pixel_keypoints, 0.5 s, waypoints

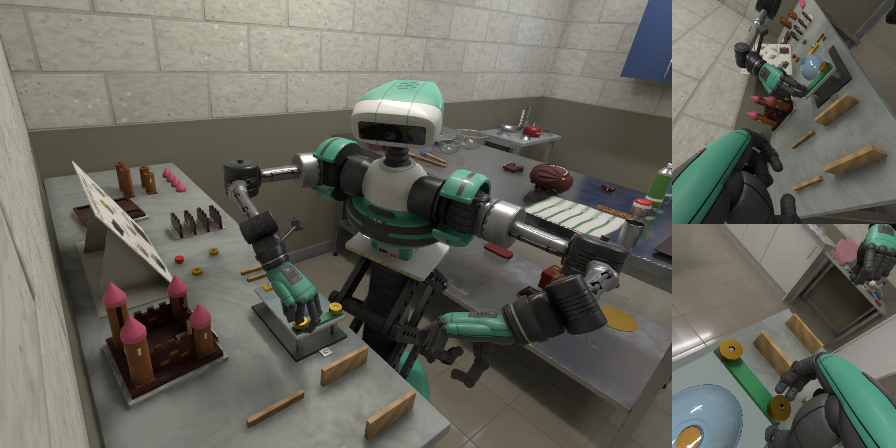R -80 207 840, -8 89 46, 81 32 -49, 36, tips 15 21 124, 24 73 125, 6 73 125, -10 41 66, -21 39 60. L 164 234 611, -41 89 19, 79 45 -41, 16, tips 17 -26 107, 17 -69 108, 6 -44 74, -10 -40 66, -21 -39 60. Base. Camera 658, 7 -89 -45

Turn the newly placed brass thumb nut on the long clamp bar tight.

R464573498448645467476636528t500500500m500500500l500500500 L638624500611729501593711498t500501500i500500500m500500500r500500500l500500499
